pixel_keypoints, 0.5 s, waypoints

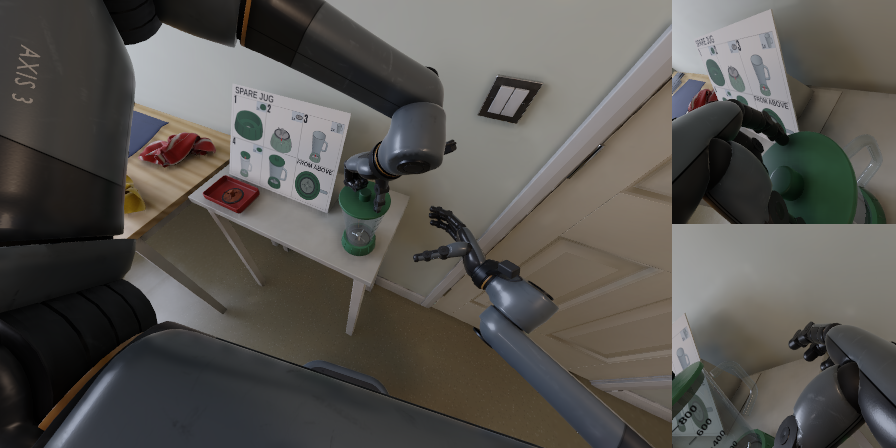R 211 25 547, -86 -16 48, 44 -72 55, 96, tips 18 -24 118, 31 121 113, 6 123 115, -20 122 111. L 68 -71 525, 0 60 80, 52 68 -52, 53, tips 14 0 124, 28 -96 125, 6 -44 75, -13 -40 67. Base. Camera 577, 0 -60 -80

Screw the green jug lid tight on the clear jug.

R645529501581540505592490498t499494497i500500500m500500500r500500500 L535392518525473513531443515t502503500i499511501m500500500r500500500 B500500500
